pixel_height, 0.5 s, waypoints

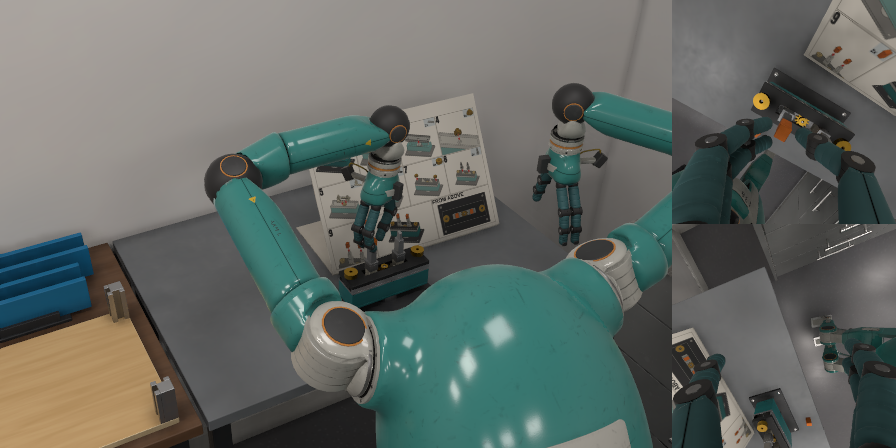R 415 873 1276, 0 100 -1, 20 -1 -98, 126, tips 0 -75 146, 12 74 147, -12 74 147. L 73 903 1242, -9 99 -5, 57 9 81, 24, tips 0 21 145, 12 -21 146, -12 -20 147. Base. Camera 1060, 0 57 82, 100 0 0

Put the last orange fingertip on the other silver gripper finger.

R552214187i500500500 L382272137500529497506t500503500i500497500m500496500 B500500500
